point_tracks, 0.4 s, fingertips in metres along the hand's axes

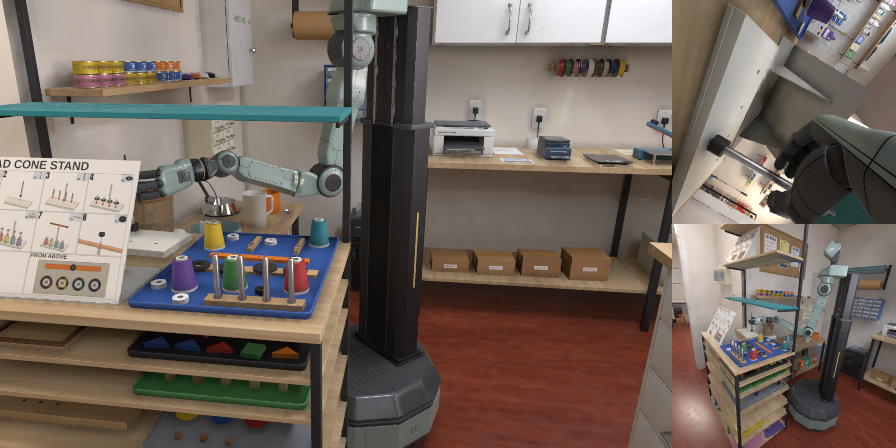R -546 -92 1350, -99 12 1, 2 29 -96, 28, tips 19 32 148, 31 80 149, 8 80 150, -13 49 79. Base. Camera 1327, 0 -95 -31
0: (174.9, 183.2, 1.349)
1: (133.7, 186.7, 1.373)
2: (127.1, 190.7, 1.327)
3 thumb: (0.019, 0.032, 0.148)
4 index: (0.031, 0.080, 0.149)
5 middle: (0.008, 0.080, 0.150)
6 ring: (-0.013, 0.049, 0.079)
base: (0.000, 0.000, 0.000)

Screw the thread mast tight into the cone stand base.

0: (181.8, 181.4, 1.349)
1: (141.0, 185.5, 1.377)
2: (134.1, 189.5, 1.327)
3 thumb: (0.019, 0.030, 0.148)
4 index: (0.031, 0.082, 0.149)
5 middle: (0.008, 0.083, 0.150)
